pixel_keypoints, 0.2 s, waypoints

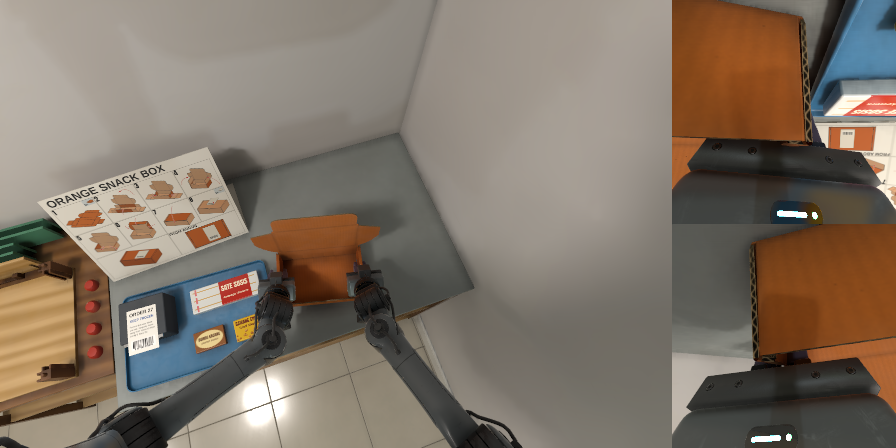R 71 129 966, -6 -30 95, -100 9 -4, 13. L -170 151 963, -14 -27 95, -99 6 -12, 27. Base. Head 12 68. Camera 976, 0 -38 -93

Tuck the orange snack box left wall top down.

R529592503526562502519563503 L439603515434575512447573511 B500500500 E499500
